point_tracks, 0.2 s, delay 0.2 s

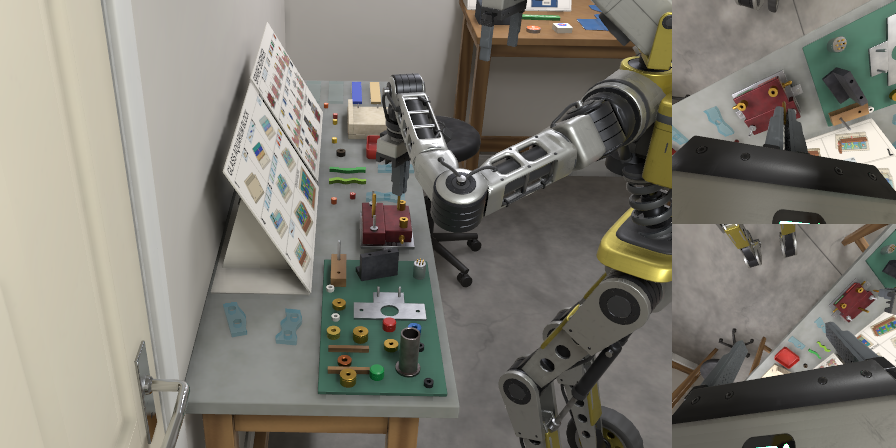R 343 -371 1617, -1 85 52, -62 40 -67, 110. L 128 -73 1554, -1 85 52, -62 40 -67, 4. Camera 889, 1 -85 -52
0: (505.6, -11.5, 1.554)
1: (512.7, 38.8, 1.660)
2: (482.9, 54.2, 1.573)
10: (402.0, 132.3, 1.492)
11: (395.1, 188.9, 1.546)
12: (401.9, 184.5, 1.563)

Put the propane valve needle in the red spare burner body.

0: (505.5, -11.5, 1.554)
1: (512.6, 38.9, 1.661)
2: (482.8, 54.2, 1.573)
10: (408.1, 134.1, 1.512)
11: (401.9, 189.4, 1.568)
12: (407.4, 185.8, 1.581)
